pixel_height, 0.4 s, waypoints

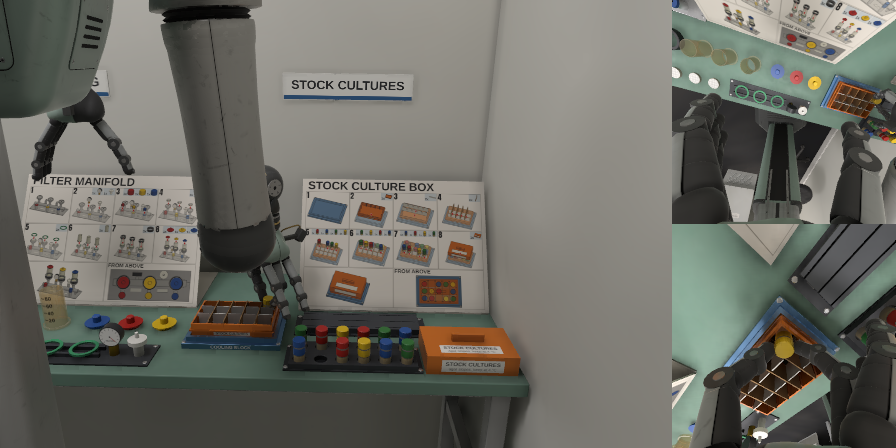R -133 461 911, 1 100 -2, 69 -2 -72, 19, tips 0 -19 145, 23 89 139, 0 18 146, -23 89 139. L -463 195 901, 0 100 0, 98 0 19, 126, tips 0 76 145, 23 -74 147, 0 -74 147, -23 -74 147. Base. Camera 529, 0 32 95, 100 -1 0

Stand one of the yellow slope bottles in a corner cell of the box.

R268296067500498500501t500500500i500500501m500501500r500499500 L084167334500500500500 B500500500
